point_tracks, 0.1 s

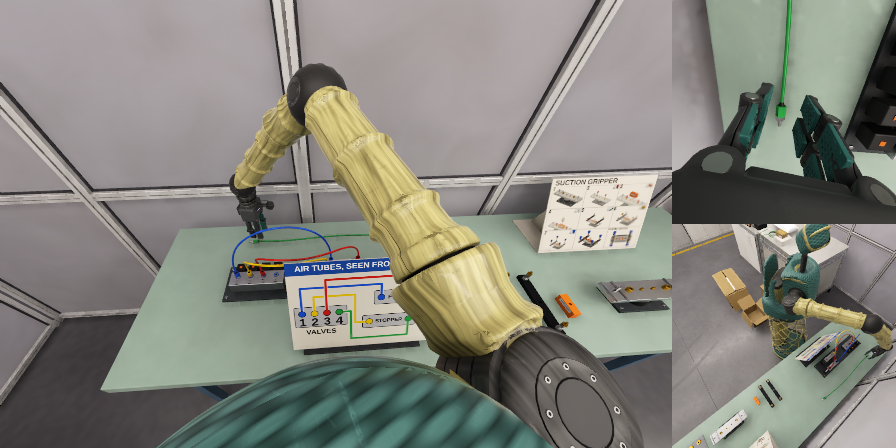R -314 25 1025, 1 69 72, -13 72 -69, 36. Base. Head -30 46. Camera 834, 0 -69 -72
0: (250.0, 207.4, 0.938)
1: (259.8, 224.3, 1.044)
2: (255.1, 234.4, 1.006)
base: (0.000, 0.000, 0.000)
head: (-0.525, 0.803)

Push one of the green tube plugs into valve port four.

0: (252.2, 210.9, 0.952)
1: (259.1, 227.1, 1.058)
2: (256.1, 237.2, 1.020)
